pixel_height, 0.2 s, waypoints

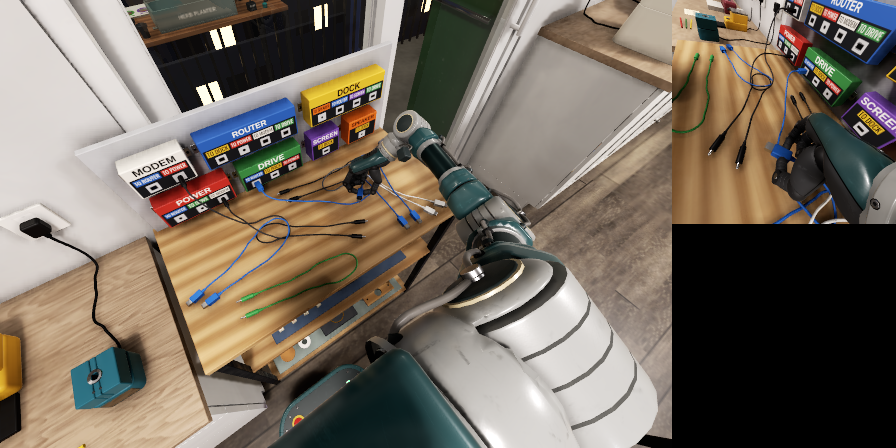R 67 619 494, -7 94 -34, -99 -2 16, 5, tips 18 32 107, 18 59 108, 6 45 63, -10 43 56, -22 41 51. Base. Head -34 57. Camera 665, 0 84 54, 100 0 0

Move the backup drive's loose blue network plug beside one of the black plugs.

R365195050499482500495t500510495i502488493m500499501r500500500l501499500 B500501500
